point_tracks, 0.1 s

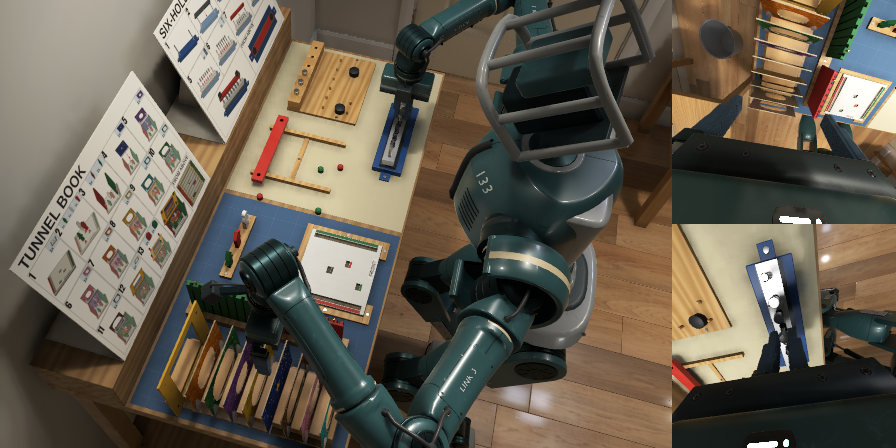R 152 -258 1573, -4 55 83, 96 25 -11, 12. L -93 170 1055, -3 54 84, 26 -81 53, 110. Base. Camera 2067, 4 -54 -84
0: (407.6, 73.6, 1.473)
1: (393.9, 110.1, 1.575)
2: (407.5, 113.2, 1.571)
10: (271.4, 297.6, 0.955)
11: (287.6, 296.1, 1.090)
12: (262.3, 370.9, 1.021)
base: (0.000, 0.000, 0.000)

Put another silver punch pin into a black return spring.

0: (406.4, 76.4, 1.481)
1: (395.4, 113.1, 1.582)
2: (403.8, 115.1, 1.579)
10: (271.3, 297.6, 0.955)
11: (287.5, 296.1, 1.090)
12: (262.2, 370.9, 1.021)
